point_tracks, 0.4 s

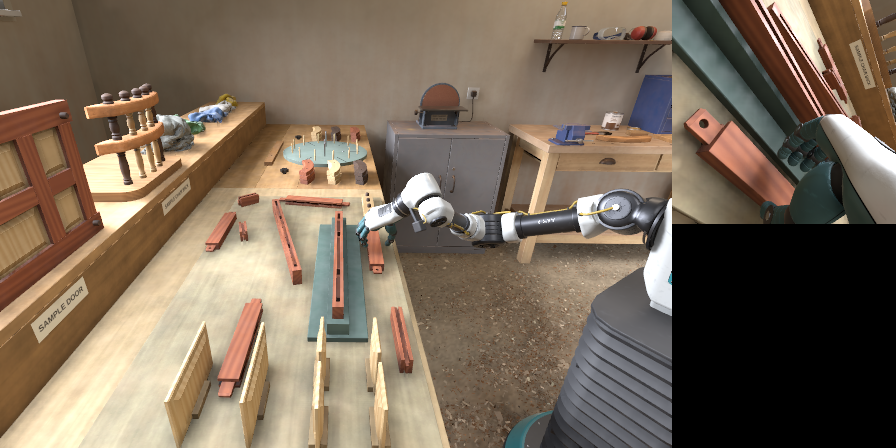R 118 53 1103, 0 66 75, -100 -1 1, 48, tips 15 15 124, 21 78 125, 4 78 125, -13 79 122, -27 81 109. Base. Camera 598, 1 -90 -44
0: (379.3, 213.1, 1.013)
1: (387.3, 241.5, 1.102)
2: (363.8, 241.2, 1.103)
3: (0.015, 0.015, 0.124)
4: (0.021, 0.078, 0.125)
5: (0.004, 0.078, 0.125)
6: (-0.013, 0.079, 0.122)
7: (-0.027, 0.081, 0.109)
base: (0.000, 0.000, 0.000)

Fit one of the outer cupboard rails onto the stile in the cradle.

0: (377.7, 222.8, 1.044)
1: (385.8, 249.7, 1.133)
2: (363.0, 249.3, 1.134)
